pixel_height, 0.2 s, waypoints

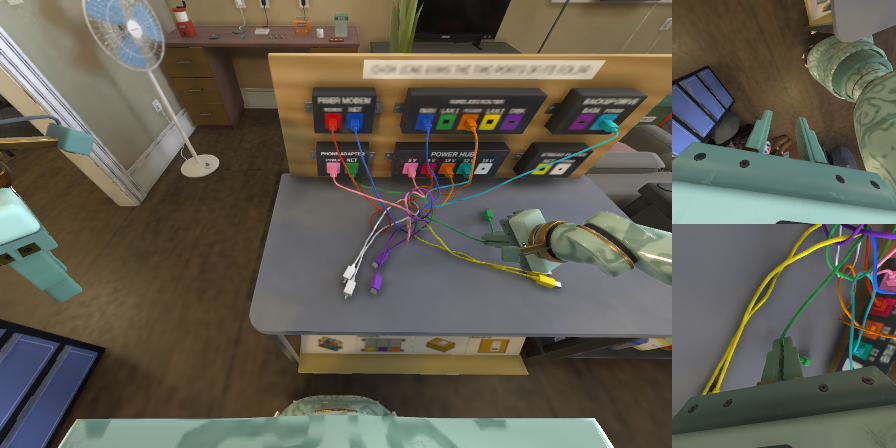R 354 440 309, -15 79 59, -45 -59 67, 3. L -317 244 117, -12 98 -17, 81 0 -58, 34. Base. Head 0 51. Camera 476, 0 78 63, 100 0 0

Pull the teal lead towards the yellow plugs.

R498248036496501495497 L055277232 B500500500 E505499
